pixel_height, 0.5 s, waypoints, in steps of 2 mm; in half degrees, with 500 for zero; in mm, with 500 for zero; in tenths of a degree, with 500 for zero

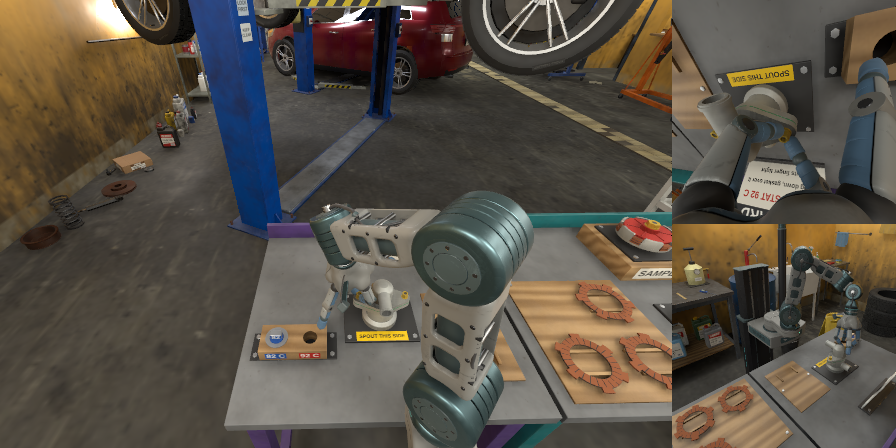R 57 594 485, 24 95 19, -61 -1 79, 8, tips 0 -13 156, 118 0 144, 0 14 156, -118 0 143. Base. Camera 1558, 0 61 79, 100 0 0

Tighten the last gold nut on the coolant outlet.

R357291482499628491492t500511493i487500510m500481488r513500509 B500500500
